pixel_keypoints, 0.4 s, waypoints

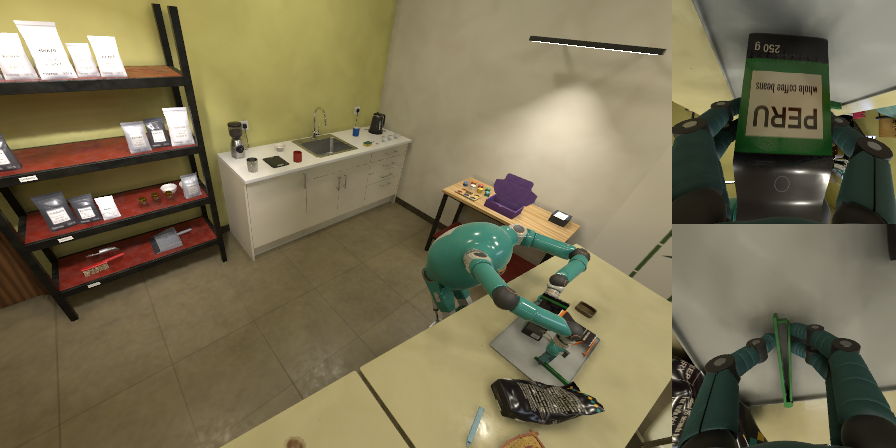R 952 628 1305, -8 81 59, 88 -22 42, 13, tips 0 -16 146, 12 14 147, -12 14 147. L 1003 485 1404, -53 83 -15, 77 40 -49, 76, tips 0 47 146, 12 -46 146, -12 -46 146. Base. Camera 1227, 8 -80 -59

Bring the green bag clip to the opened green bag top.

R720678494704702497707699492t500506498i500495498m500495498 L710614501709653504690638499t500488500i500510500m500510500 B500500500
